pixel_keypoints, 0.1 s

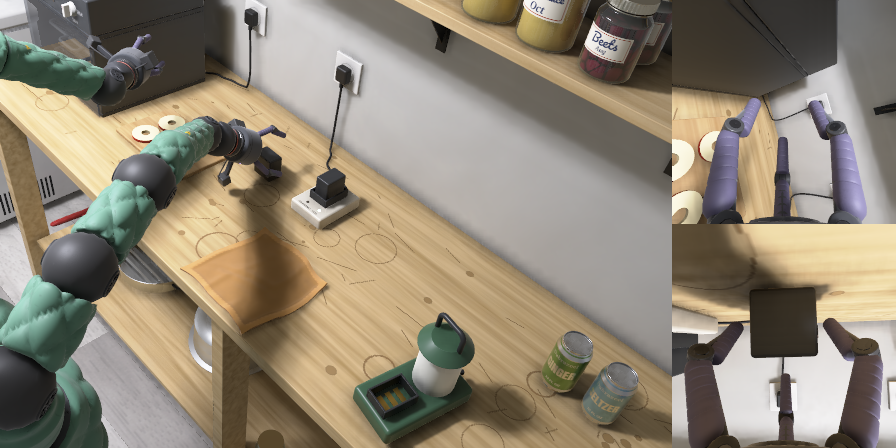R -154 -169 1624, 53 9 85, -84 -6 53, 95. L -445 -401 1572, 10 -50 86, 14 -85 -51, 63. Camera 1042, 12 -73 -67

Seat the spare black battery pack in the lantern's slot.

R405382501448396507424395494 L294268500
